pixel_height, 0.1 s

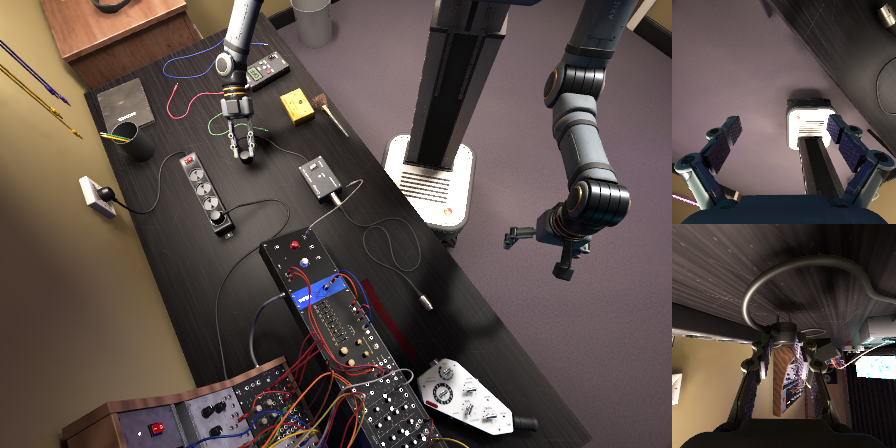R -329 860 610, 4 62 -78, 100 -2 4, 30. L 371 766 255, 0 100 0, -97 0 25, 106. Camera 920, -7 92 39, 100 7 0

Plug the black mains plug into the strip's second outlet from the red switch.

R237152075504514497490 L534250155500500500500
